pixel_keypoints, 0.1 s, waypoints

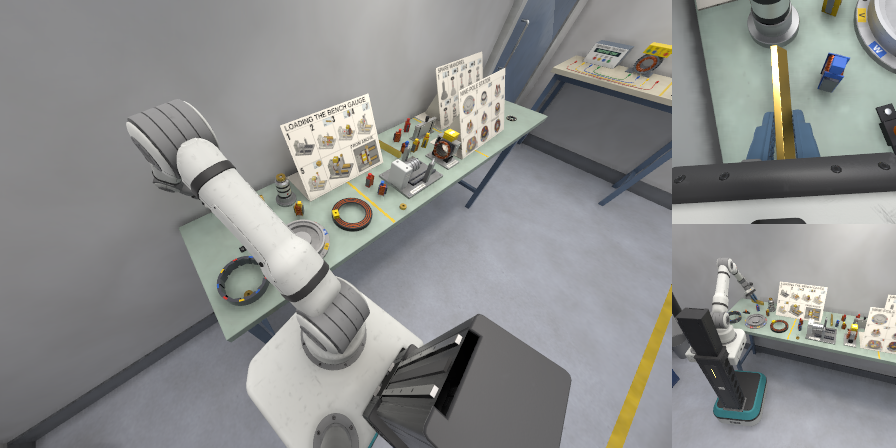R -358 -74 828, 55 27 79, 44 71 -55, 18. Base. Head -49 53. Camera 680, 0 -61 -79

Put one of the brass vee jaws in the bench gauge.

R367443474400460471401465482
